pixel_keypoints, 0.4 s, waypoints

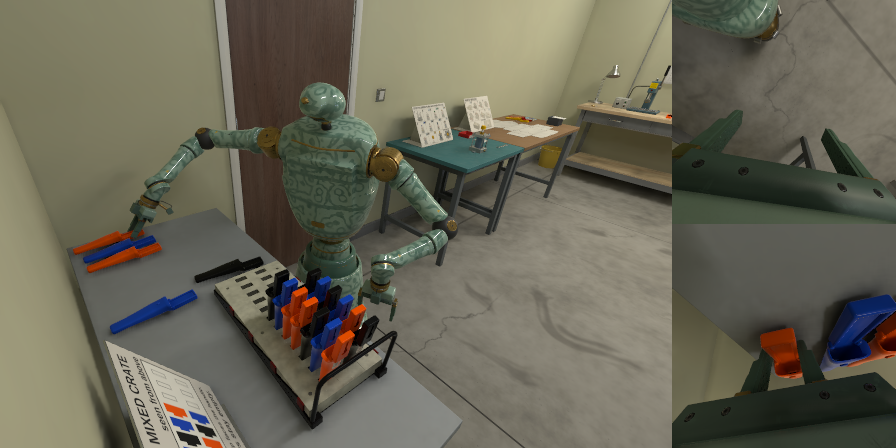R -800 33 1336, -49 87 4, 66 40 -63, 35. L 145 323 1246, -5 87 49, 92 24 -31, 110. Base. Camera 1515, 6 -87 -49

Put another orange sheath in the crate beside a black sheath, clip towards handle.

R310461486295499485298504489 L542592500 B500500500
